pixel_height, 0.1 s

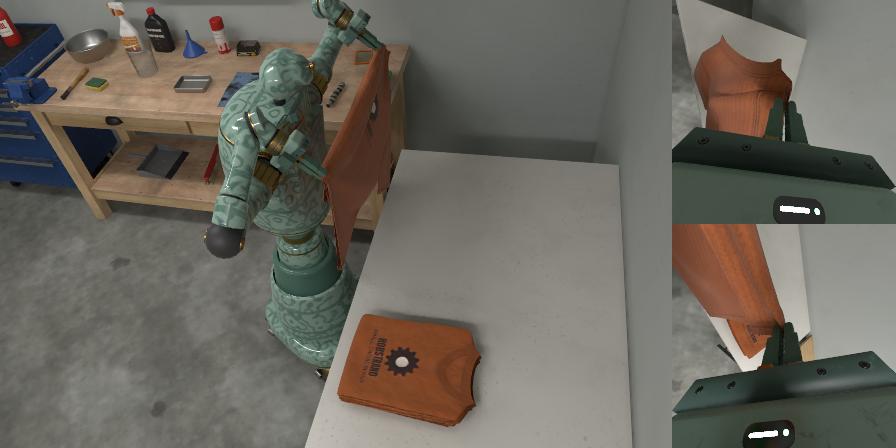R -176 957 1120, 70 68 -21, 65 -73 -18, 4. L -2 958 1718, 71 68 -20, 65 -73 -20, 5. Base. Camera 1486, -10 71 70, 99 14 0

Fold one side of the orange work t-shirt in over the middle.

R317172531499500499497 L374045530499500499502 B500500500
